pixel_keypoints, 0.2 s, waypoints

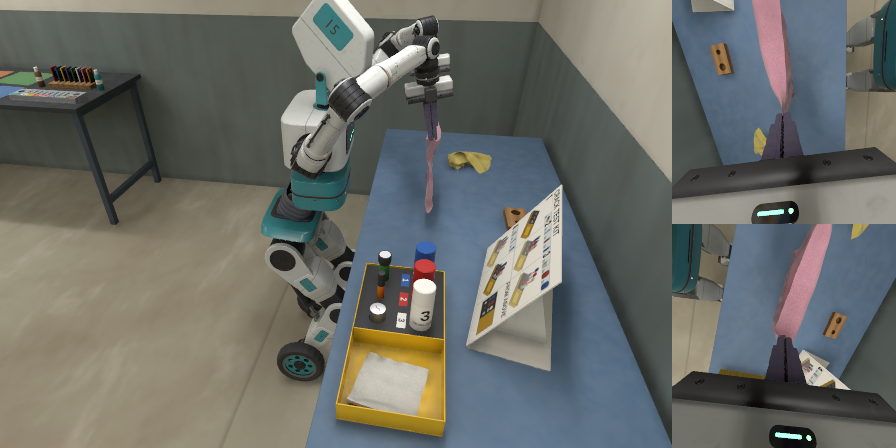R 291 -268 1378, 19 81 56, 98 -16 -11, 2. L 335 -404 1573, 18 85 50, -96 5 26, 2. Base. Camera 888, -1 -82 -57

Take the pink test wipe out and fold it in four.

R591307498589365498599363498 L592270498590323499600322498 B500500500
